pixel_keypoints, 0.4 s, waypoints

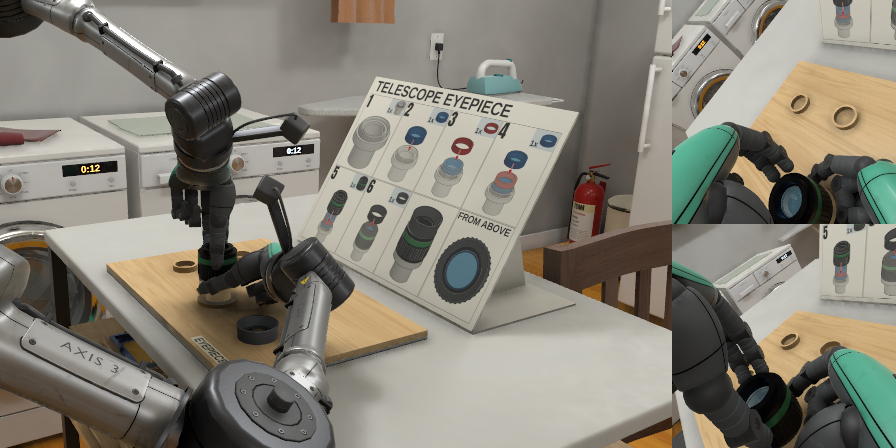R -149 72 982, -84 30 45, 38 -25 89, 25, tips 15 20 124, 15 77 125, 7 45 63, -10 43 56, -22 42 51. L -151 31 972, -4 96 29, 17 29 -94, 54, tips 15 -12 125, 24 -82 126, 6 -81 125, -10 -40 66, -21 -39 59. Camera 398, 3 -96 -29

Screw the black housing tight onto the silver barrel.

R459542499376588506389576493t501517496i502483497m500500500r500500500l500500500 L380395501380543512379525488t500492500i500510500m500510500r500500500l500500500
